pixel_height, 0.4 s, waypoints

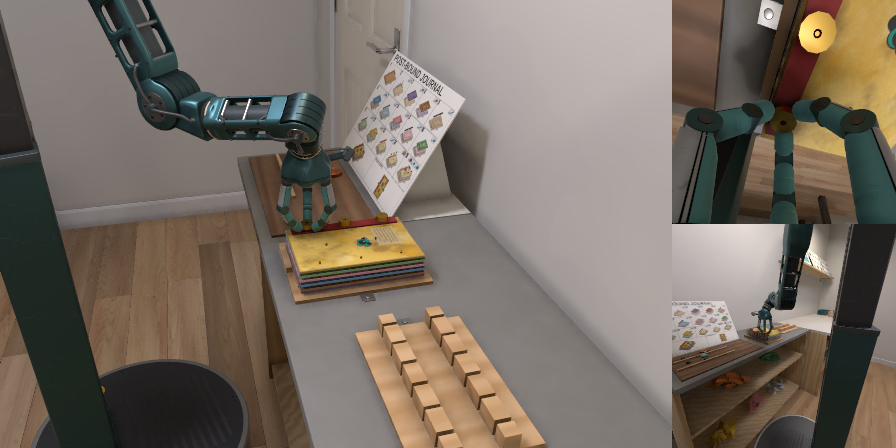R -55 554 990, 0 100 0, 3 0 -100, 21, tips 0 -19 152, 15 9 152, -17 10 152. Base. Camera 630, 0 49 87, 100 0 0

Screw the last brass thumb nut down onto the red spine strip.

R306221077500567500482t500511496i488493494m514492492 B500500500
